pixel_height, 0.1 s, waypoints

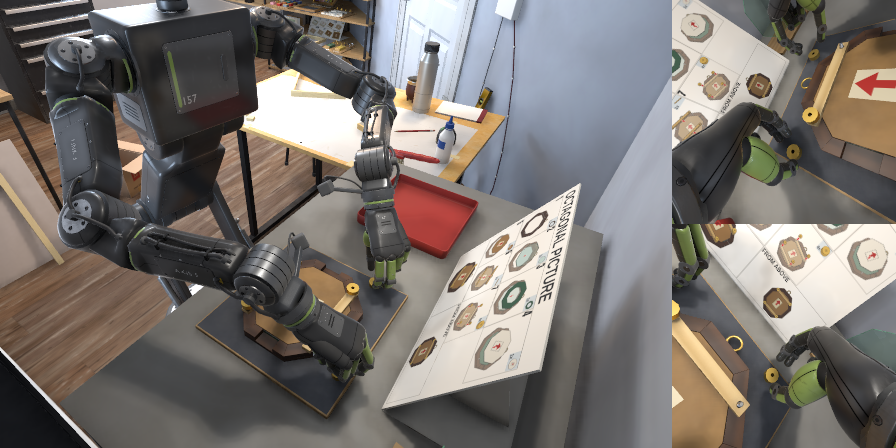R 25 578 347, 0 100 0, 98 0 -21, 33, tips 15 23 124, 24 71 125, 6 71 125, -10 40 65, -21 39 59. L 103 585 550, 0 100 0, -28 0 96, 33, tips 15 -23 124, 24 -71 125, 6 -71 125, -10 -40 65, -22 -39 58. Base. Camera 632, 2 64 77, 100 -4 0

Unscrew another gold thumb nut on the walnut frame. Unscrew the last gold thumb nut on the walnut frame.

R320340079500513500501t500500500i500501500m500500500r500500502l501500500 L373264077500517500501t500500500i500500500m500500500r500500501l501500502 B500500500
